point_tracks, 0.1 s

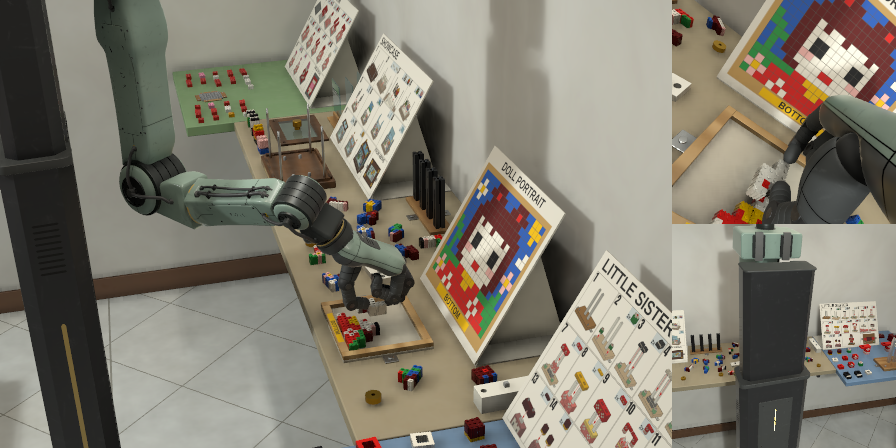R 73 145 1781, 6 89 44, 98 -14 15, 14, tips 22 33 129, 23 78 131, 8 54 76, -14 51 68. Base. Camera 940, -5 -90 -43
0: (374.0, 245.5, 1.728)
1: (367.7, 308.4, 1.779)
2: (386.7, 305.4, 1.784)
3: (0.022, 0.033, 0.129)
4: (0.023, 0.078, 0.131)
5: (0.008, 0.054, 0.076)
6: (-0.014, 0.051, 0.068)
base: (0.000, 0.000, 0.000)

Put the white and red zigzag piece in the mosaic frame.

0: (374.6, 248.1, 1.729)
1: (371.7, 310.0, 1.782)
2: (382.9, 308.2, 1.785)
3: (0.022, 0.039, 0.127)
4: (0.024, 0.071, 0.128)
6: (-0.013, 0.050, 0.068)
